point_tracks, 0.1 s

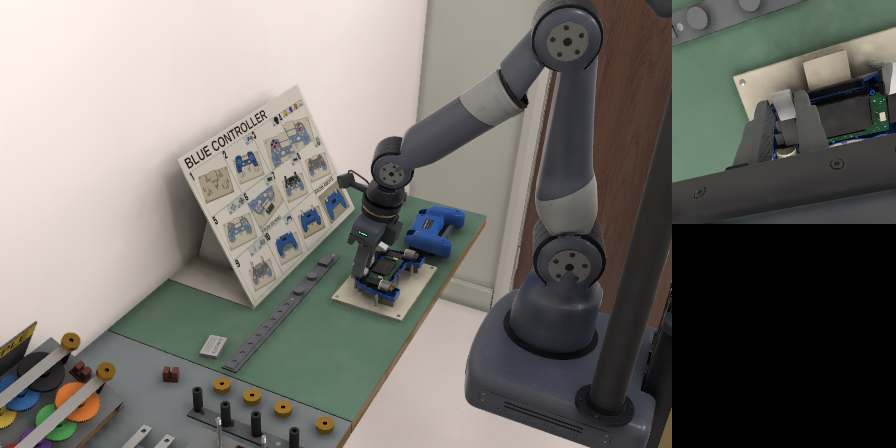R 47 75 1436, -22 79 58, 44 -45 78, 21. Base. Camera 858, 4 -86 -51
0: (377.4, 211.6, 1.367)
1: (356.2, 270.0, 1.420)
2: (365.4, 259.0, 1.452)
base: (0.000, 0.000, 0.000)

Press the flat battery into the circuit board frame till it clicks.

0: (376.8, 206.4, 1.361)
1: (355.5, 265.2, 1.414)
2: (364.8, 254.2, 1.446)
